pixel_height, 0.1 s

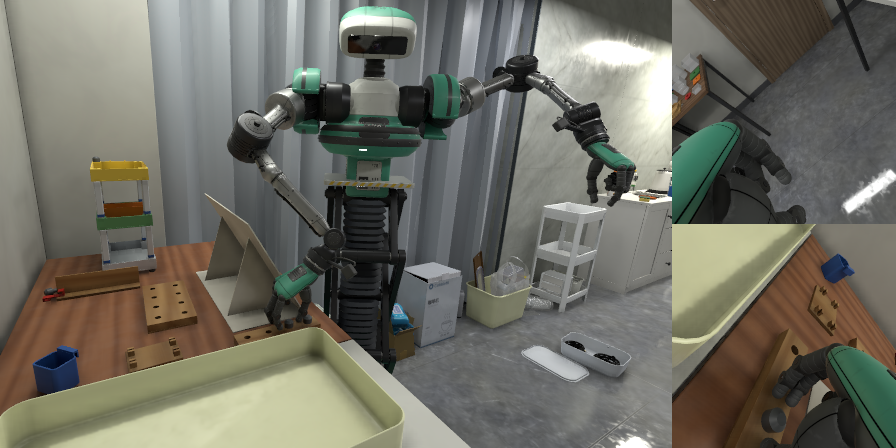R -93 440 781, -10 98 15, -86 -1 -52, 37, tips 15 21 124, 24 72 125, 6 73 125, -10 40 66, -22 39 59. L 649 135 867, -1 100 0, -42 0 91, 11, tips 15 -28 124, 16 -65 125, 6 -43 74, -10 -41 66, -21 -39 60. Base. Camera 479, 1 25 97, 100 -4 0

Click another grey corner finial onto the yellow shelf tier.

R288319039500500500498t500501500i500498500m500498500r500500500l501499500 L602198345500500500501i500500500m500500500r500500500l500500500
